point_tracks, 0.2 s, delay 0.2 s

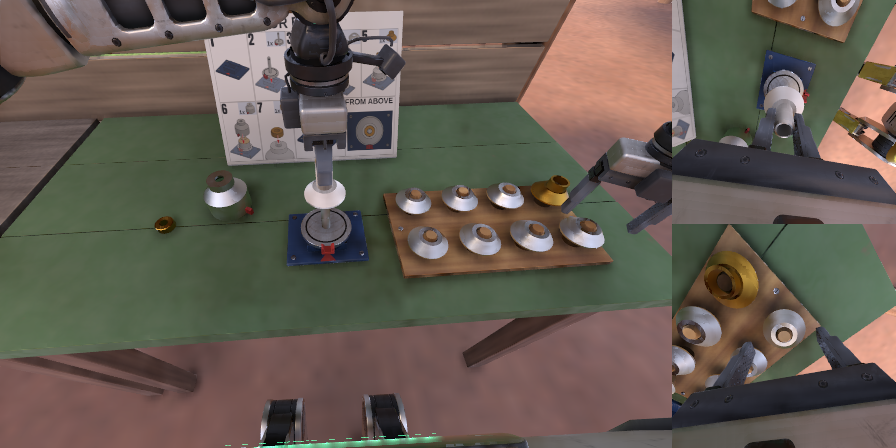R 446 -15 444, 0 62 78, 89 36 -28, 86. L -18 -79 386, 0 62 78, 11 78 -62, 24. Base. Head -3 52. Camera 424, 0 -62 -78
0: (672.1, 155.4, 0.350)
1: (564.9, 203.4, 0.459)
2: (639.1, 225.4, 0.429)
10: (318.8, 83.4, 0.292)
11: (324.0, 178.8, 0.372)
12: (321.6, 159.0, 0.400)
base: (0.000, 0.000, 0.000)
head: (-0.045, 0.902)

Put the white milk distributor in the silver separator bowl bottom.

0: (659.3, 165.7, 0.364)
1: (558.2, 210.0, 0.473)
2: (629.7, 231.7, 0.443)
10: (320.3, 134.1, 0.342)
11: (324.4, 206.2, 0.425)
12: (322.7, 191.2, 0.446)
head: (-0.044, 0.900)
